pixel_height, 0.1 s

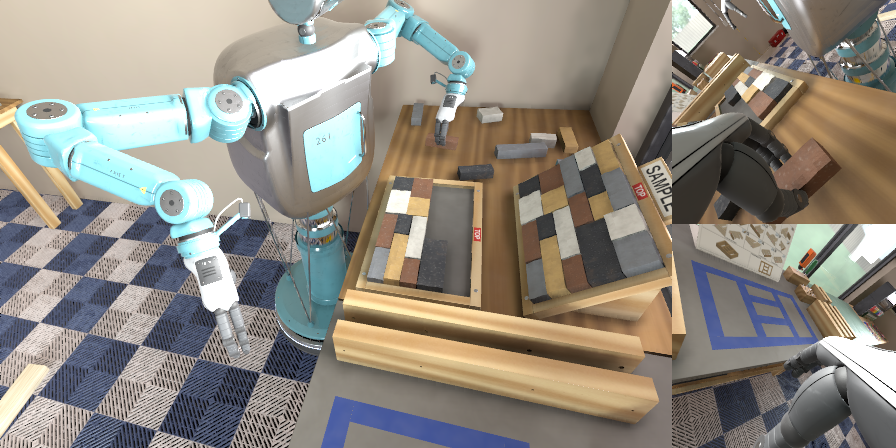R -228 551 381, 0 100 0, 33 0 -94, 96, tips 15 -12 123, 21 106 124, 4 106 125. L 280 663 1111, 0 100 2, 43 -1 90, 31, tips 15 -23 124, 21 -69 125, 4 -69 126. Base. Camera 715, -7 67 74, 100 10 0

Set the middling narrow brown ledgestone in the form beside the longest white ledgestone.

R236319164 L448133081500487503485t503471490i500517495m500511496 B500500500
